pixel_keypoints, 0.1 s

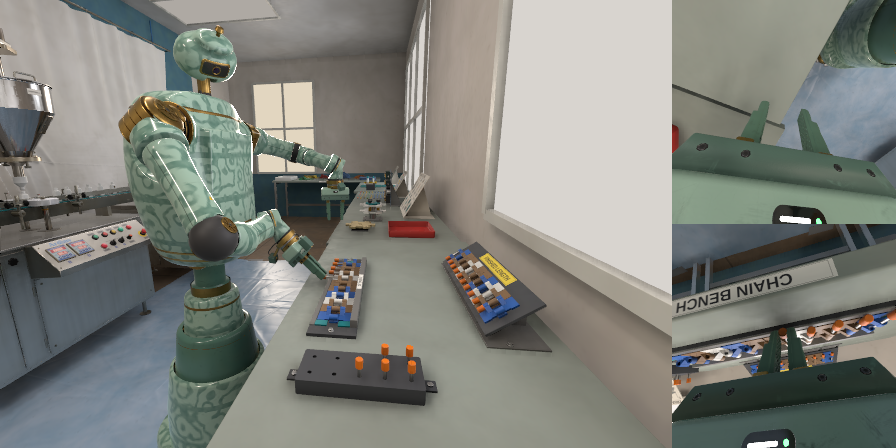R -42 145 915, 71 70 5, 14 -22 97, 11. L -2 -29 1289, 1 98 22, -100 3 -7, 42. Base. Camera 365, -2 -98 -21

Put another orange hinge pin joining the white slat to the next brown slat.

R458530498487574503489570493 L498445500 B500500500
